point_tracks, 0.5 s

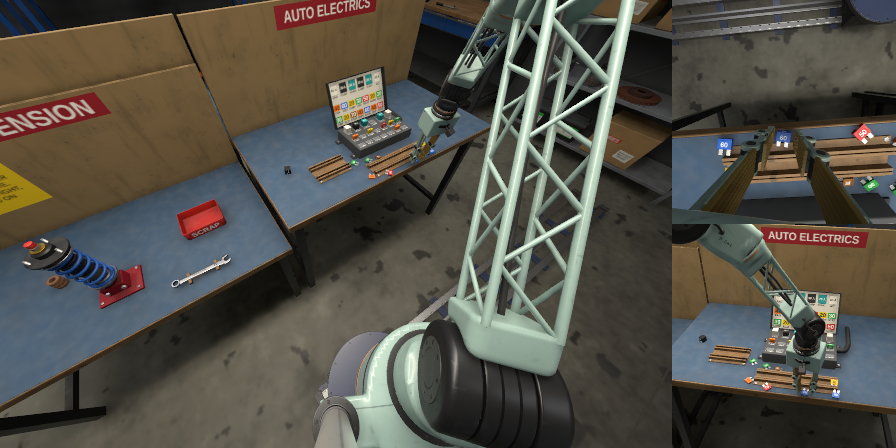R 391 -320 1066, -6 45 89, -94 28 -21, 38. Base. Camera 1585, 0 -57 -82
0: (428.2, 135.8, 0.959)
1: (422.4, 154.5, 1.072)
2: (412.0, 157.2, 1.060)
base: (0.000, 0.000, 0.000)

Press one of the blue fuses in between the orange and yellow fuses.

0: (426.9, 138.6, 0.971)
1: (421.4, 156.8, 1.084)
2: (411.1, 159.5, 1.073)
